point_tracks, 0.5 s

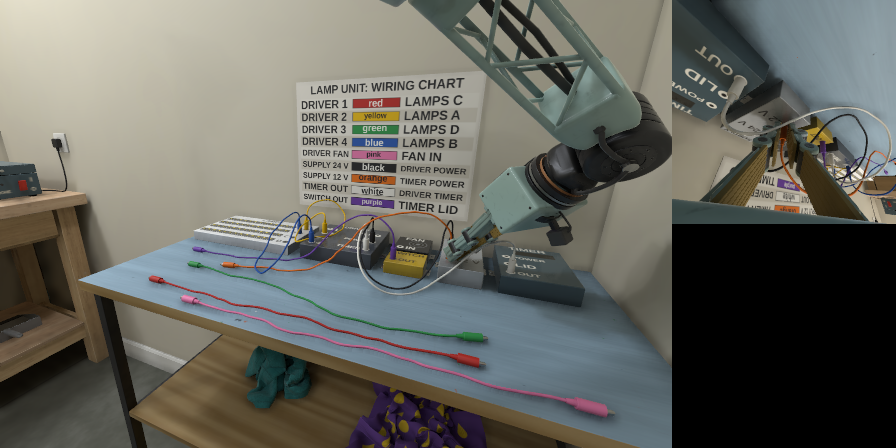R 266 58 671, -27 50 83, -93 11 -36, 12. Camera 1155, 0 -96 -29
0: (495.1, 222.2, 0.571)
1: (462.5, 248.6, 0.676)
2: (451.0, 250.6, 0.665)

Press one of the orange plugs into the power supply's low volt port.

0: (496.4, 221.1, 0.568)
1: (465.5, 247.4, 0.675)
2: (450.0, 250.2, 0.660)
